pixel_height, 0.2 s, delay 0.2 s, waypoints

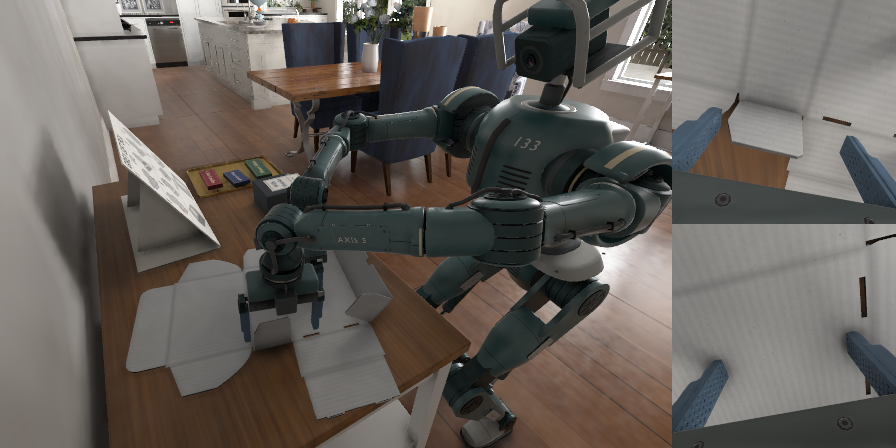R -49 536 605, -1 100 0, -30 0 95, 109. L -87 499 421, -6 100 -2, 95 7 30, 110. Base. Camera 551, 1 55 84, 100 -2 0

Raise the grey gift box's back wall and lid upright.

R310278000500498499501 L282325053501500499500 B500500500
